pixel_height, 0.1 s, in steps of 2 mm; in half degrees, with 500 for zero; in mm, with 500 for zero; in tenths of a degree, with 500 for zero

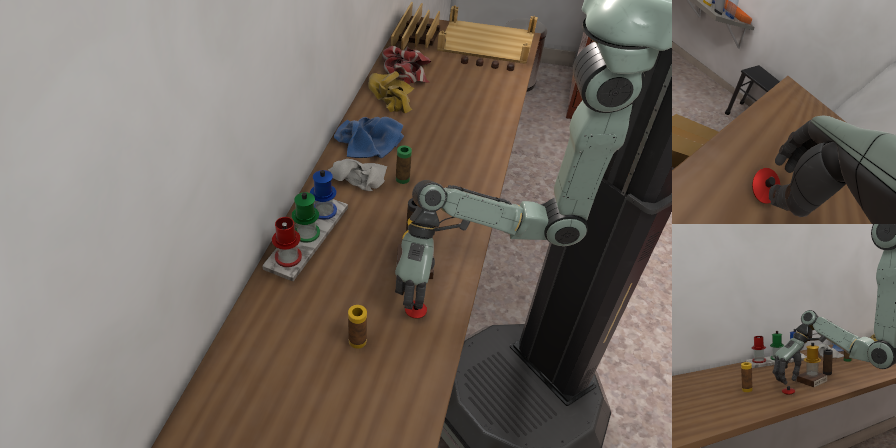R 173 1265 1016, 0 100 0, -34 0 -94, 30, tips 19 31 149, 31 80 150, 8 81 150, -13 48 80. Base. Camera 2180, -2 70 71, 100 3 0

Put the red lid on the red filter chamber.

R416296454500500500492t500504500i500495500m500495500r500500500
